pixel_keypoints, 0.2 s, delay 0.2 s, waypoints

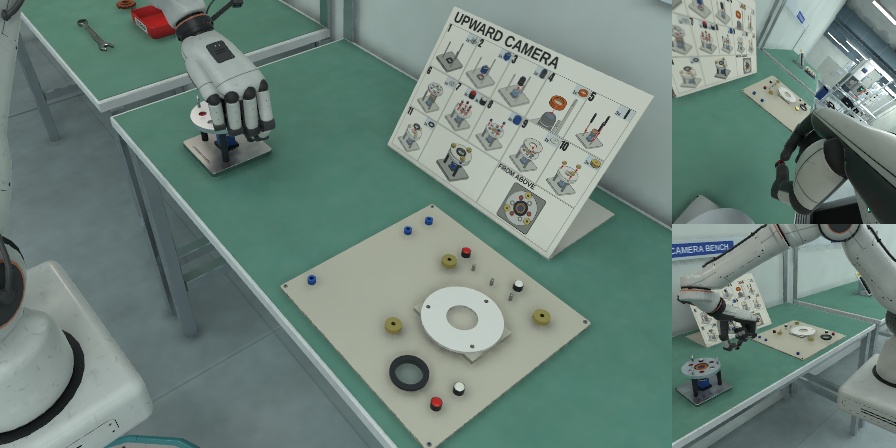R -157 -156 1068, 7 78 62, 66 43 -62, 0, tips 25 49 155, 26 79 158, 9 61 98, -14 58 87, -30 57 78. Camera 720, 0 -73 -68

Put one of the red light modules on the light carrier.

R385240547392327546400334543t500503499i501497498m500500501r500500500l501500500
